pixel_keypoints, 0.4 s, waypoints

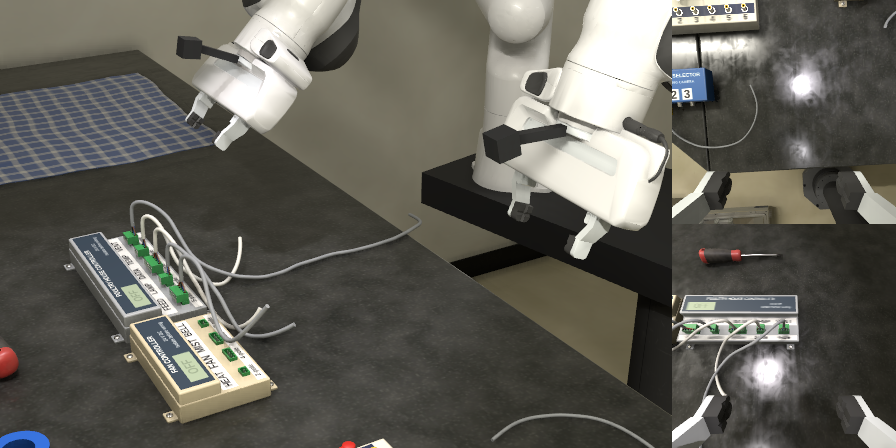R -168 -126 1326, -61 79 -1, -48 -36 80, 80. L 210 1 986, -32 91 25, -43 -37 82, 80. Camera 598, -2 -91 -42

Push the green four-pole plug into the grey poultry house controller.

done
